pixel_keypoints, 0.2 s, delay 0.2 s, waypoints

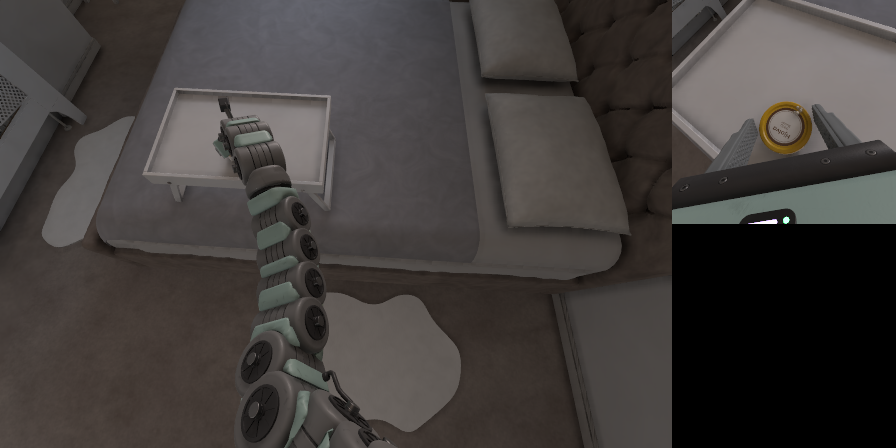R -315 -245 833, -43 -17 89, 75 -62 24, 76. Base. Camera 677, 0 -36 -93

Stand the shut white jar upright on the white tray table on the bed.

R400373499381394497411364501 B500500500
